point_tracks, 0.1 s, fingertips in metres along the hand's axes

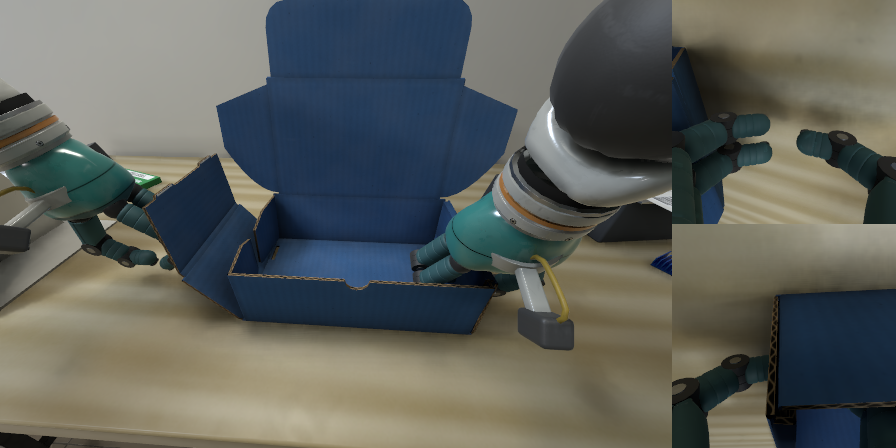R 137 74 295, 2 58 81, -100 -4 5, 5, tips 0 -11 128, 12 11 131, -12 11 130. L -201 43 311, 29 70 65, -95 17 25, 18, tips 0 18 129, 12 -18 131, -12 -16 130. Base. Head 0 34. Camera 1045, 0 -82 -57
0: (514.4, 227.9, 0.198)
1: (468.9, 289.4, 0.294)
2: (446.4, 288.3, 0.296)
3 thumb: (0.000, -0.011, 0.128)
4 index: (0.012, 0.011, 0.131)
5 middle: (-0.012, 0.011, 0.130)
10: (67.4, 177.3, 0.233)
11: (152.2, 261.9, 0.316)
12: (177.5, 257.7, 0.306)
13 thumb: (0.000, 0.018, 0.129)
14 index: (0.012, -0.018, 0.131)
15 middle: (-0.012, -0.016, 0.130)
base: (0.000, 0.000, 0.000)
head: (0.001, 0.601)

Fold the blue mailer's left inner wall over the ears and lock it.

0: (514.0, 228.1, 0.198)
1: (466.7, 289.4, 0.295)
2: (448.4, 288.5, 0.296)
3 thumb: (0.000, -0.004, 0.123)
4 index: (0.012, 0.005, 0.128)
5 middle: (-0.012, 0.006, 0.128)
10: (79.4, 160.2, 0.224)
11: (171.9, 251.6, 0.304)
12: (196.6, 244.8, 0.293)
13 thumb: (0.000, 0.018, 0.130)
14 index: (0.012, -0.017, 0.131)
15 middle: (-0.012, -0.016, 0.131)
head: (0.004, 0.601)
